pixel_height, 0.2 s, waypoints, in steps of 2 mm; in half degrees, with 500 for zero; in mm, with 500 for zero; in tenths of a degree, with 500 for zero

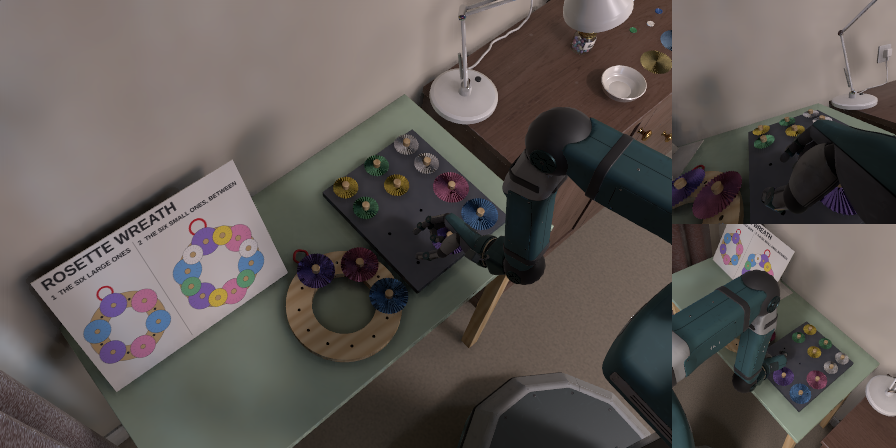R 170 1259 656, -79 61 -3, -4 0 100, 27, tips 15 18 124, 15 76 126, 6 43 73. Base. Camera 2132, 0 87 49, 100 1 0

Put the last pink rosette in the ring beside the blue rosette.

R432222436500513500501t500500500i500501500m500501501 B500500500
